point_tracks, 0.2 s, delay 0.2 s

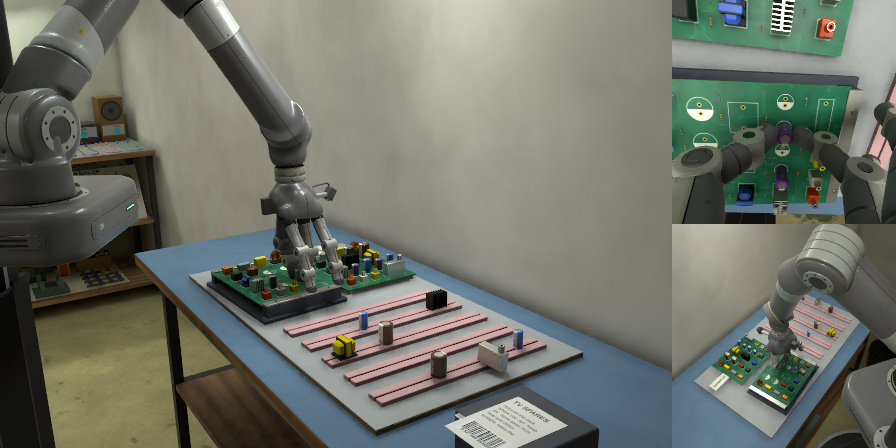R -75 89 1324, 7 97 22, 56 14 -82, 12, tips 0 -18 175, 30 95 176, 0 17 177, -30 95 176. Base. Camera 1301, -3 -96 -27
0: (292.0, 208.4, 1.298)
1: (293.0, 266.4, 1.337)
2: (301.2, 269.6, 1.312)
3: (0.000, -0.018, 0.175)
4: (0.030, 0.095, 0.176)
5: (0.000, 0.017, 0.177)
6: (-0.030, 0.095, 0.176)
base: (0.000, 0.000, 0.000)

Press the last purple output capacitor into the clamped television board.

0: (292.1, 204.1, 1.294)
1: (292.5, 262.2, 1.335)
2: (302.0, 265.8, 1.305)
3: (0.000, -0.021, 0.174)
5: (0.000, 0.019, 0.176)
